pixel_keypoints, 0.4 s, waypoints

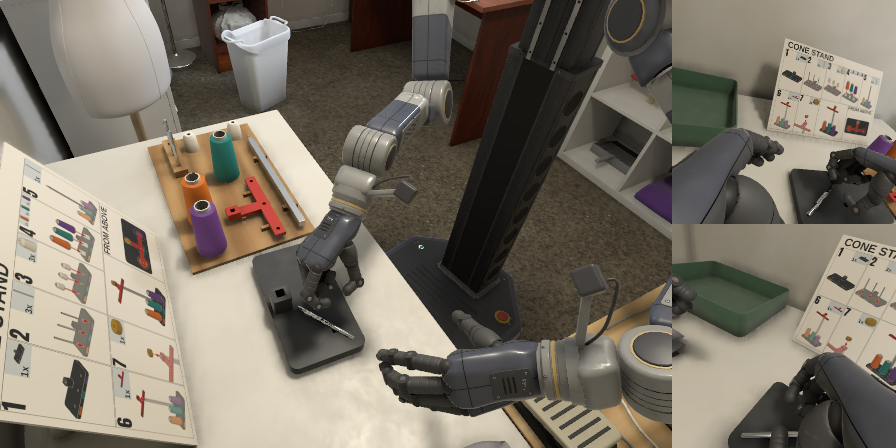R 1 121 683, 15 91 38, -79 34 -51, 15, tips 17 25 106, 17 67 108, 6 44 75, -10 40 66, -22 39 59. L 110 142 551, -45 -12 89, 85 -36 38, 96, tips 15 12 123, 21 -106 124, 4 -106 125, -13 -107 122, -28 -104 102. Base. Camera 663, 3 -69 -72

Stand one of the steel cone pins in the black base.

R502543463510621508497638508t500502500i500498500m500499500r500501500l500500500 L661731500 B500500500
